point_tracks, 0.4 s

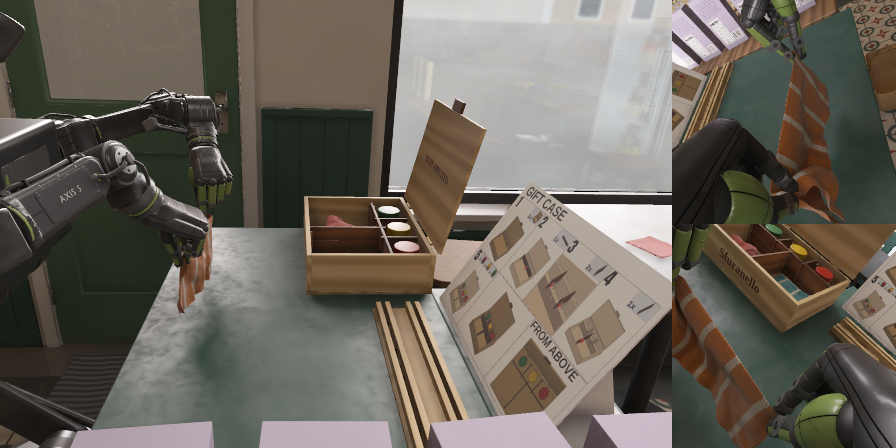R -265 60 868, -14 83 54, 87 -16 46, 0, tips 14 41 126, 17 53 126, 6 45 63, -10 43 56, -22 41 51. L -281 -22 1059, -10 93 34, -48 -35 81, 0, tips 13 -42 124, 18 -55 127, 6 -45 63, -10 -43 56, -22 -42 51. Base. Camera 1347, 4 -92 -38
0: (179.7, 198.1, 0.803)
1: (175.8, 258.6, 0.864)
2: (187.5, 256.4, 0.873)
3: (0.014, 0.041, 0.126)
4: (0.017, 0.053, 0.126)
5: (0.006, 0.045, 0.063)
6: (-0.010, 0.043, 0.056)
7: (-0.022, 0.041, 0.051)
10: (202.3, 156.6, 1.018)
11: (200.3, 210.9, 1.067)
12: (202.8, 214.0, 1.051)
13: (0.013, -0.042, 0.124)
14: (0.018, -0.055, 0.127)
15: (0.006, -0.045, 0.063)
16: (-0.010, -0.043, 0.056)
17: (-0.022, -0.042, 0.051)
base: (0.000, 0.000, 0.000)

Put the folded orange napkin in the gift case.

0: (178.6, 200.3, 0.804)
1: (174.7, 260.5, 0.865)
2: (186.4, 258.4, 0.874)
3: (0.017, 0.063, 0.117)
4: (0.020, 0.031, 0.116)
5: (0.006, 0.044, 0.063)
6: (-0.010, 0.044, 0.056)
7: (-0.021, 0.041, 0.051)
10: (203.0, 158.5, 1.020)
11: (200.6, 212.0, 1.071)
12: (200.7, 215.4, 1.053)
13: (0.017, -0.060, 0.117)
14: (0.020, -0.032, 0.117)
15: (0.006, -0.044, 0.063)
17: (-0.021, -0.041, 0.051)
